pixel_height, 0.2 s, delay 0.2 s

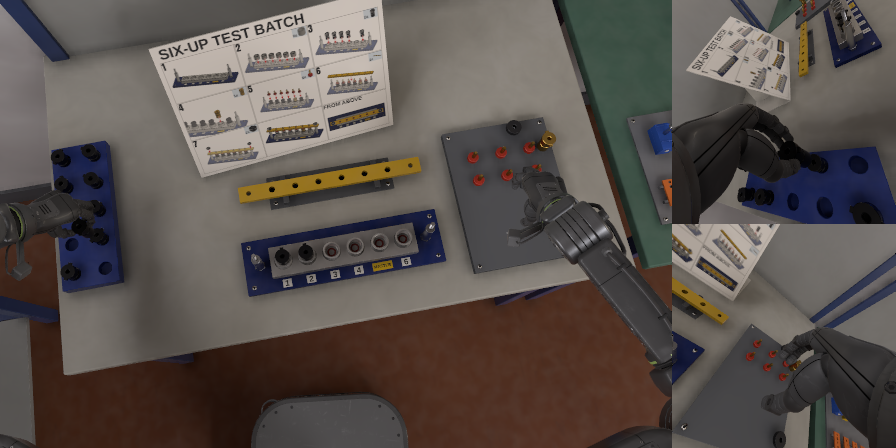R 318 987 296, 0 100 0, -6 0 100, 52, tips 13 7 105, 20 71 105, 6 72 105, -8 33 56, -18 32 50. L -470 1050 271, -1 100 0, -75 -1 -66, 20, tips 13 -22 104, 20 -55 105, 5 -55 105, -8 -34 48, -18 -33 44. Base. Camera 1170, 0 97 25, 100 0 0

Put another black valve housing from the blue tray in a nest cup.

R521201184t500500500i500500500m500500500r500500500l500500500 L143214133500502499485t501486496i499508498m500506498r500500500l500500500 B500500500
